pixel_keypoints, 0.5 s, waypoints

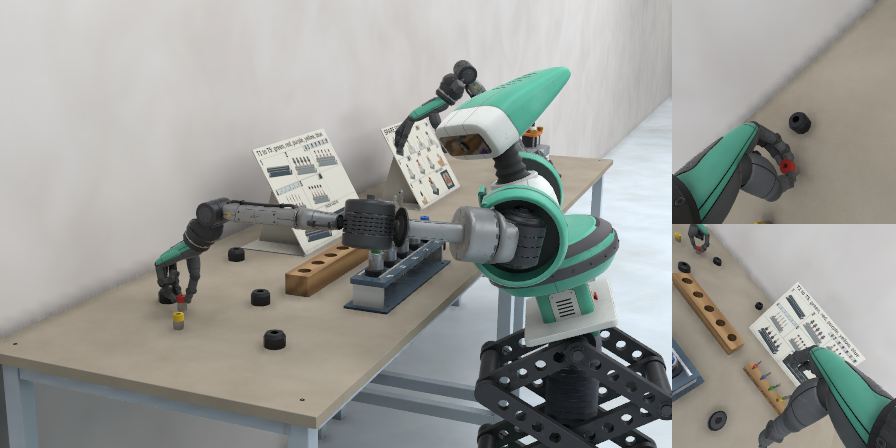R 224 -196 2491, 0 97 24, -99 -2 10, 96, tips 15 -12 123, 21 106 124, 4 106 125, -13 107 122, -28 104 102. L -325 151 2024, 0 97 23, 88 11 -46, 13, tips 15 -31 124, 24 -58 125, 6 -60 125, -10 -40 63, -21 -40 57. Base. Camera 1473, 0 -97 -24

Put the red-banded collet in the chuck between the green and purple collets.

R586317500t500500500 L390494509394578510389575509t501485496i498509497m500508497r500500496l500499496 B500500500
